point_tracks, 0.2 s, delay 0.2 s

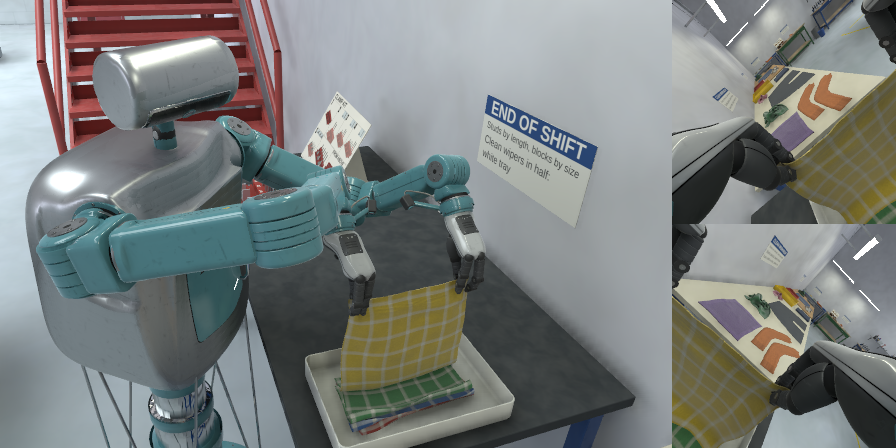R 40 149 939, 1 92 39, 34 36 -87, 0, tips 16 39 125, 22 50 126, 3 47 125. L 240 118 1004, 2 92 39, -34 -36 87, 0, tips 14 -41 124, 23 -48 125, 4 -47 126. Base. Camera 834, 2 -87 -49
0: (357.6, 245.7, 0.892)
1: (355.3, 304.0, 0.947)
2: (359.5, 309.6, 0.930)
3: (0.016, 0.039, 0.125)
4: (0.022, 0.050, 0.126)
5: (0.003, 0.047, 0.125)
10: (466.0, 227.1, 0.957)
11: (458.3, 282.6, 1.013)
12: (464.0, 287.4, 0.995)
13: (0.014, -0.041, 0.124)
14: (0.023, -0.048, 0.125)
15: (0.004, -0.047, 0.126)
base: (0.000, 0.000, 0.000)

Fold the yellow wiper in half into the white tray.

0: (363.7, 267.9, 0.880)
1: (360.9, 324.8, 0.937)
2: (365.3, 331.0, 0.920)
3: (0.017, 0.058, 0.118)
4: (0.020, 0.037, 0.121)
5: (0.004, 0.042, 0.123)
10: (473.1, 247.5, 0.945)
11: (464.4, 301.8, 1.003)
12: (470.4, 307.3, 0.985)
13: (0.016, -0.058, 0.117)
14: (0.020, -0.036, 0.120)
15: (0.005, -0.041, 0.122)
